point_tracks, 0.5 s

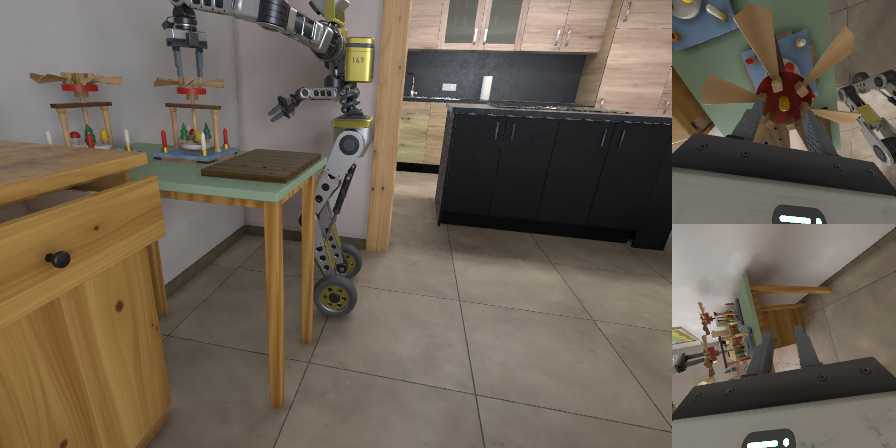R -313 -525 1787, -68 65 -34, 14 57 81, 30. L -466 -483 1167, -5 92 39, 68 -25 69, 55. Base. Camera 1032, 4 -93 -36
0: (288.8, 102.4, 1.828)
1: (269.6, 111.5, 1.767)
2: (272.5, 119.7, 1.807)
10: (185.1, 29.6, 1.120)
11: (200.1, 72.3, 1.193)
12: (177.6, 71.5, 1.141)
base: (0.000, 0.000, 0.000)

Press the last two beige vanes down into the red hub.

0: (288.8, 102.5, 1.828)
1: (269.6, 111.5, 1.767)
2: (272.5, 119.7, 1.807)
10: (191.8, 9.6, 1.141)
11: (209.6, 53.0, 1.221)
12: (180.4, 50.7, 1.152)
